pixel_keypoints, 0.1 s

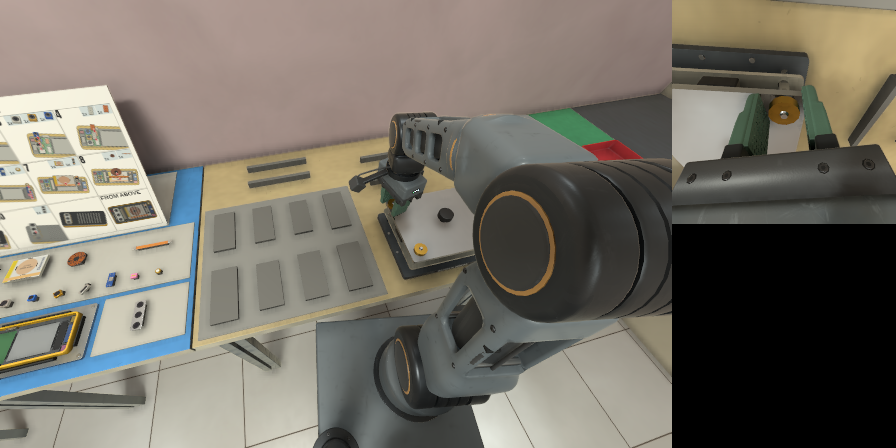R 136 -50 611, 0 58 81, -47 -72 51, 34. Base. Head -4 54. Camera 548, 0 -58 -81

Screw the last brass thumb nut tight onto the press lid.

R567408499567474507546460491 B500500500
